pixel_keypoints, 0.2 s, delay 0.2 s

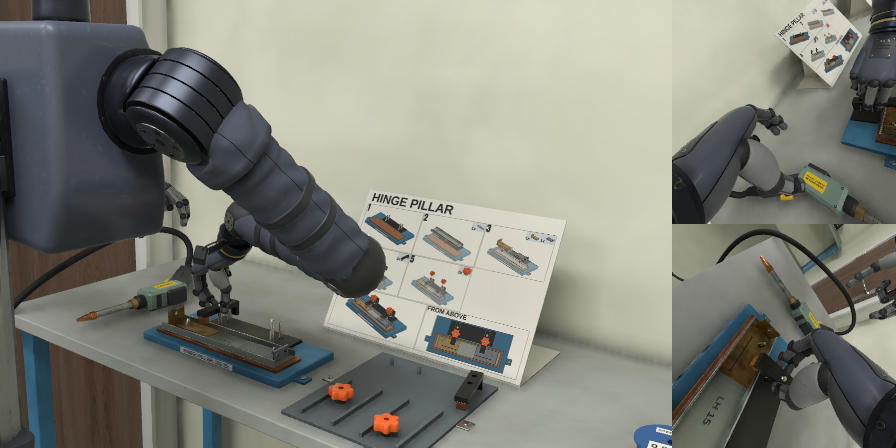R -228 157 1385, 11 90 42, -82 -15 56, 16, tips 15 30 124, 24 61 125, 5 61 125, -10 43 56, -22 42 51. L -368 4 1532, 24 96 13, -95 26 -17, 74, tips 15 -2 125, 23 -91 125, 7 -91 125, -10 -40 66, -22 -39 59. Base. Camera 535, 3 -97 -23

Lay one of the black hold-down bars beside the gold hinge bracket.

R369545501385628504377624498t502528489i498486495m500485493r500499500l500500500 L311420500304511499349492500t500500500m500499500r500500499l500500500 B500500500
